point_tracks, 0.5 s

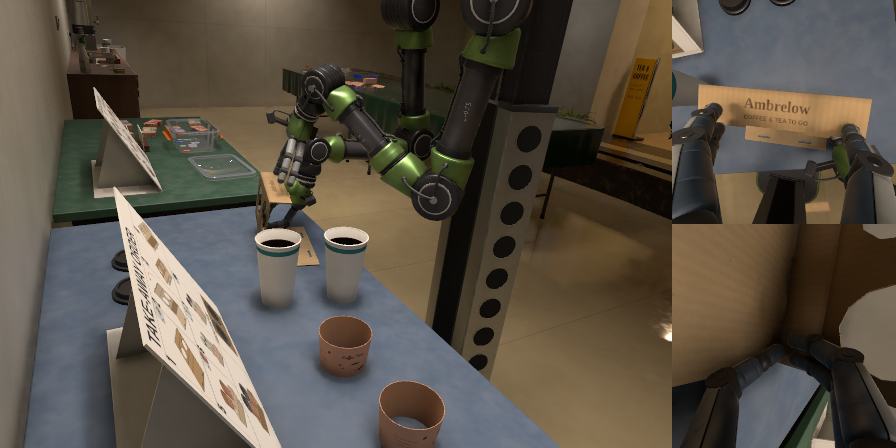R -183 -1 1229, -67 70 -25, -40 -63 -66, 3, tips 0 -8 142, 12 12 145, -12 12 144. L -129 -119 1106, -37 92 14, -26 -25 93, 126, tips 0 74 146, 12 -74 147, -12 -74 147. Base. Camera 520, 6 -92 -39
0: (297.2, 191.8, 1.259)
1: (268.1, 225.3, 1.237)
2: (263.8, 219.9, 1.221)
3: (0.000, -0.008, 0.142)
4: (0.012, 0.012, 0.145)
5: (-0.012, 0.012, 0.144)
10: (299.2, 125.4, 1.089)
11: (276.6, 168.7, 1.174)
12: (285.8, 177.9, 1.038)
13: (0.000, 0.074, 0.146)
14: (0.012, -0.074, 0.147)
15: (-0.012, -0.074, 0.147)
base: (0.000, 0.000, 0.000)

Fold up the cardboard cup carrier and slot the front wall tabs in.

0: (296.9, 192.8, 1.260)
1: (270.0, 229.2, 1.245)
2: (260.8, 217.5, 1.212)
3: (0.000, -0.028, 0.148)
4: (0.012, 0.017, 0.146)
5: (-0.012, 0.021, 0.148)
10: (303.8, 129.0, 1.097)
11: (280.0, 171.8, 1.179)
12: (290.4, 180.7, 1.043)
13: (0.000, 0.074, 0.147)
14: (0.012, -0.074, 0.146)
15: (-0.012, -0.074, 0.146)
